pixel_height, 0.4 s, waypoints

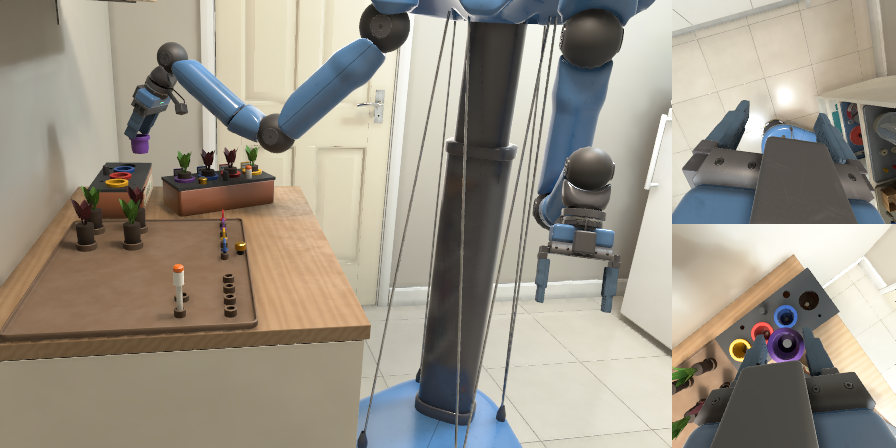R -508 300 1522, -48 87 13, 25 0 97, 52. L 420 418 873, -9 93 -36, -97 1 25, 94. Base. Camera 495, 2 33 94, 100 -5 0

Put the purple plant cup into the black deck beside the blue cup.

R124139152500507500496 L572299077 B500500500
